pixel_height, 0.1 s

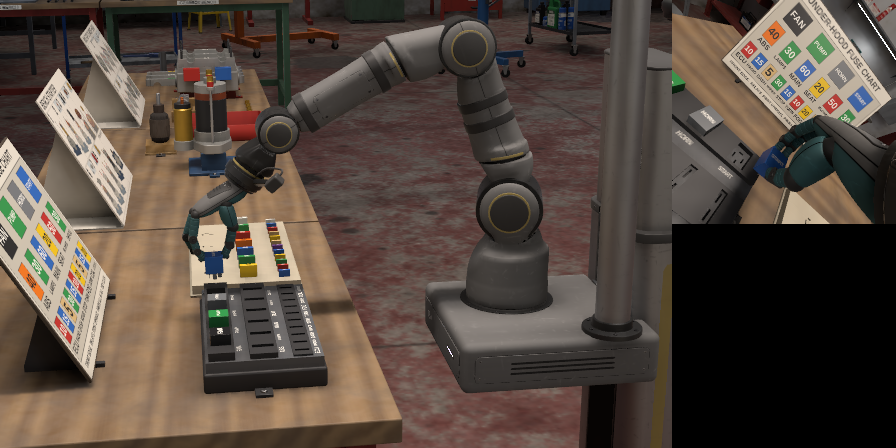R -199 539 1660, 0 100 0, -99 0 -11, 23, tips 13 22 104, 20 57 105, 5 58 105. Base. Camera 628, 0 29 96, 100 1 0

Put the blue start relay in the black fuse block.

R214265077500500500486t501516495i499491498m500493498 B500500500
